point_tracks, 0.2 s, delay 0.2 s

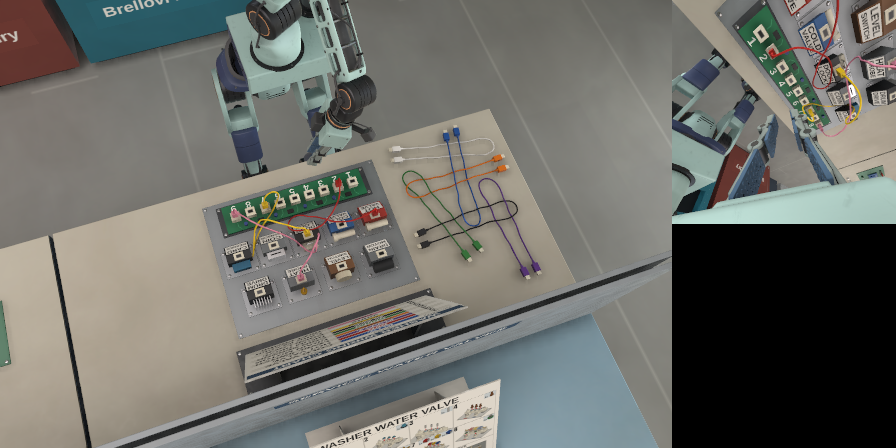R -55 -176 1511, -35 35 87, 1 93 -36, 24. Base. Camera 1550, 3 -37 -93
0: (329.1, 129.5, 1.406)
1: (313.0, 144.8, 1.519)
2: (312.9, 160.4, 1.503)
base: (0.000, 0.000, 0.000)

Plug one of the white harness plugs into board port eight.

0: (329.1, 129.6, 1.406)
1: (313.0, 144.8, 1.519)
2: (312.9, 160.4, 1.503)
base: (0.011, 0.071, -0.001)
